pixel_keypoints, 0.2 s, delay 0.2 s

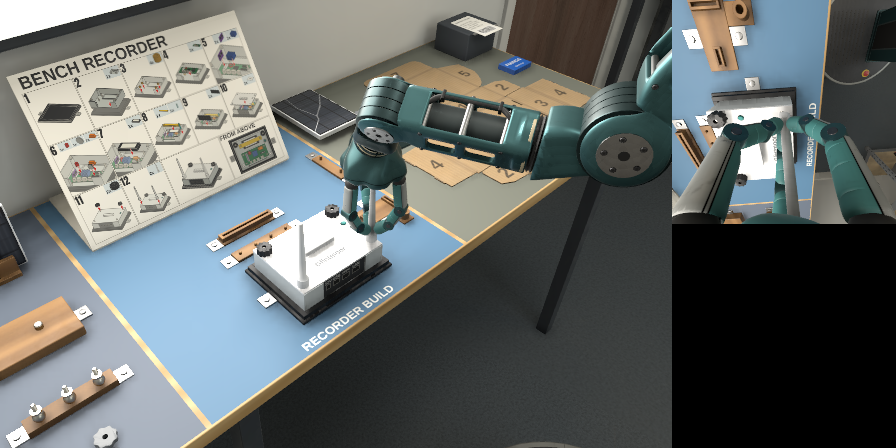R 55 -1 915, 1 78 62, 15 62 -77, 5, tips 0 -10 152, 11 6 152, -9 5 152. Base. Camera 1486, 1 -76 -65

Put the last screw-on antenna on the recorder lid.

R539402501539494498530502507t500511494i487488490m513490491 B500500500
